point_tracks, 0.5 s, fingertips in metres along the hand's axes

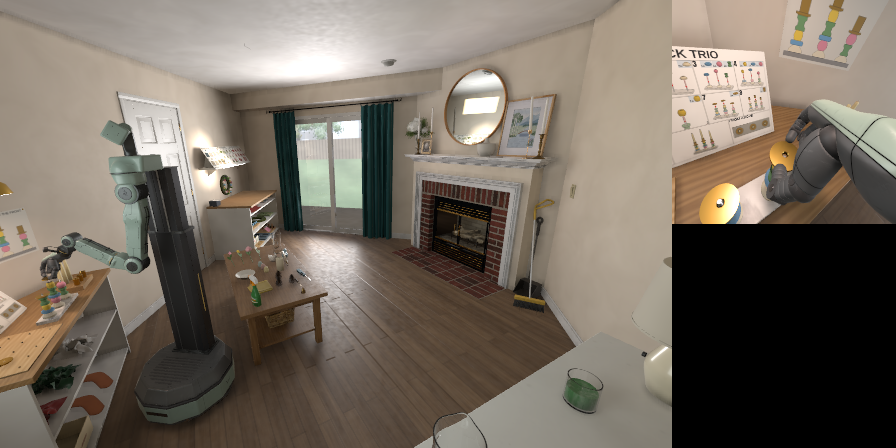R -1578 300 1532, -13 99 -7, -91 -9 40, 26, tips 22 24 130, 22 86 131, 8 54 76, -14 51 68. Base. Camera 853, -4 -96 -29
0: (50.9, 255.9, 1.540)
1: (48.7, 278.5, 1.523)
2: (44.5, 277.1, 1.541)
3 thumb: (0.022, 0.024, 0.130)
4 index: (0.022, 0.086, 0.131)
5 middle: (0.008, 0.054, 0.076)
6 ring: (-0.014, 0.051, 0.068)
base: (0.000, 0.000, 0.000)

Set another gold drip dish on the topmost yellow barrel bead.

0: (51.8, 258.8, 1.545)
1: (48.9, 281.1, 1.531)
2: (46.0, 280.1, 1.543)
3 thumb: (0.022, 0.032, 0.127)
4 index: (0.023, 0.078, 0.129)
6 ring: (-0.014, 0.052, 0.068)
